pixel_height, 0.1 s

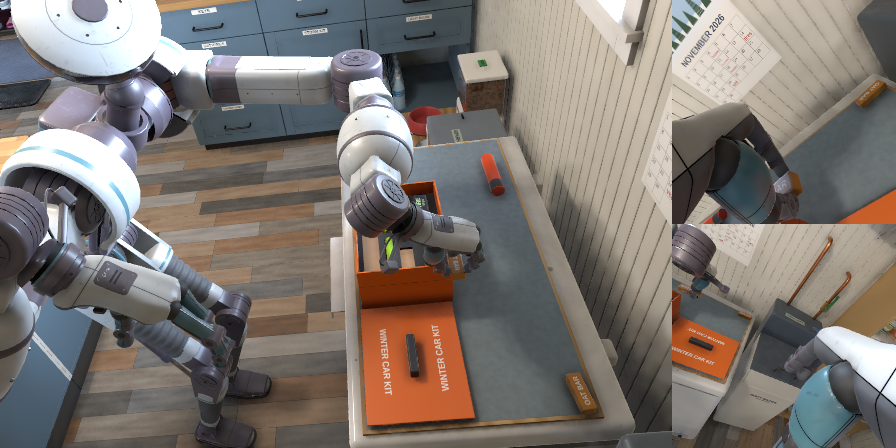R -299 601 427, 0 100 -1, 98 0 -19, 119, tips 21 -14 152, 30 130 154, 6 130 155. L 126 837 716, 11 97 20, -99 12 -5, 10, tips 21 -37 153, 23 -80 154, 9 -55 80. Base. Camera 1018, -9 69 72, 99 13 0

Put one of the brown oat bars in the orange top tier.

R171341418500500500500t500500500i500500500 L433252190498500497490t501492498i501508498m500500500 B500500500
